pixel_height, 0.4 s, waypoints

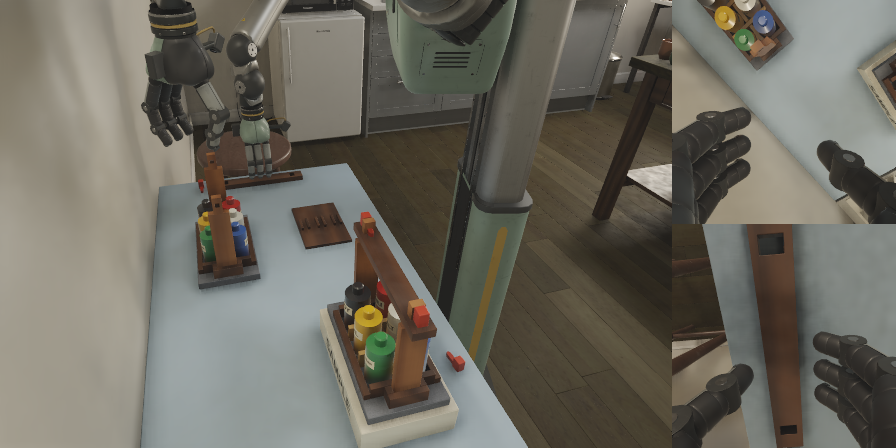R -214 608 1151, 1 100 -3, 27 -3 -96, 46, tips 0 -33 145, 23 31 147, 0 31 146, -23 31 146. L -215 291 657, -1 100 2, 88 2 -47, 51, tips 0 35 144, 23 -34 147, 0 -34 147, -23 -34 146. Base. Camera 657, 0 57 82, 100 0 0

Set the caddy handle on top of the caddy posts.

R259176020500500500483t500510500i500489500m500490500r500490500 L193134366500500500501t500500500i500500500m500500500r500500500 B500500500
